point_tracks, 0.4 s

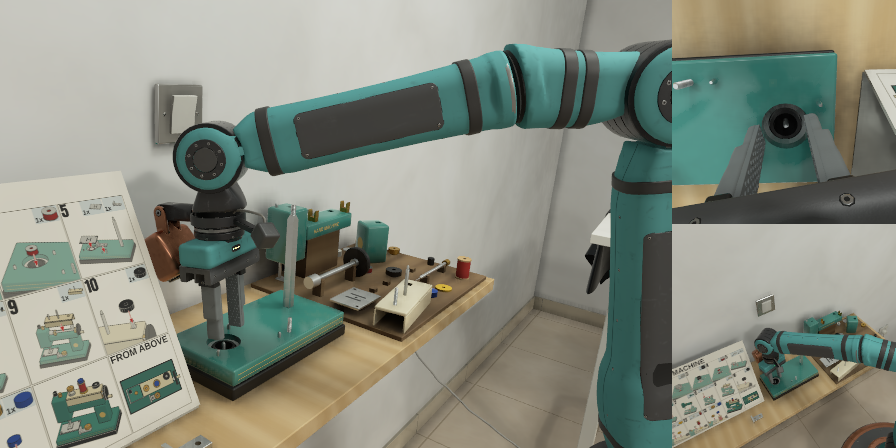R -147 133 751, 3 97 22, -41 21 -89, 36. Base. Camera 405, 7 -96 -27
0: (218.7, 235.1, 0.724)
1: (237.1, 314.7, 0.776)
2: (212.4, 330.3, 0.726)
base: (0.000, 0.000, 0.000)

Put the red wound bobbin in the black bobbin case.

0: (256.1, 171.1, 0.691)
1: (269.2, 257.5, 0.745)
2: (257.8, 270.6, 0.696)
